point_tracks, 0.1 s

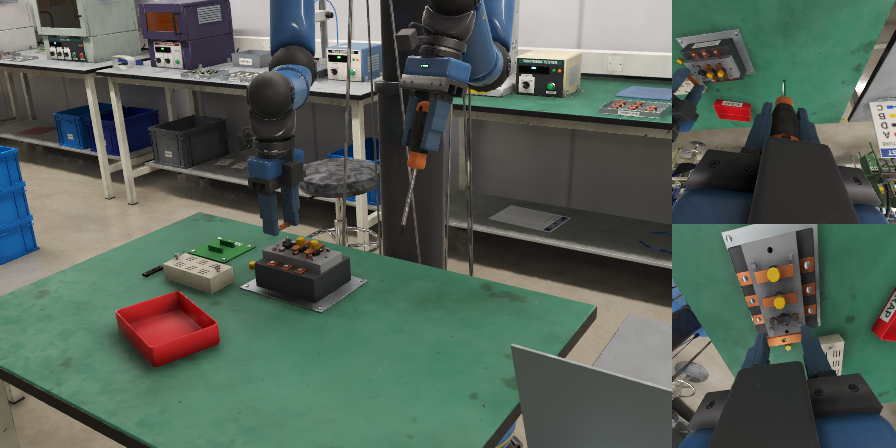R -95 -2 1264, 5 93 36, -60 32 -74, 43. L 128 -125 1099, -21 97 9, 59 21 -78, 31. Base. Camera 560, -5 -93 -36
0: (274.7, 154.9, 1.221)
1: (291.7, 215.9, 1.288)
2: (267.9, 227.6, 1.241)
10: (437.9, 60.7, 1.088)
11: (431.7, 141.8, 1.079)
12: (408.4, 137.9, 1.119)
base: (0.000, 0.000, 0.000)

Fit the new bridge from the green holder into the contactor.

0: (278.9, 155.8, 1.212)
1: (293.9, 218.4, 1.274)
2: (274.6, 227.9, 1.236)
10: (437.8, 60.4, 1.088)
11: (424.3, 140.4, 1.091)
12: (415.1, 138.8, 1.107)
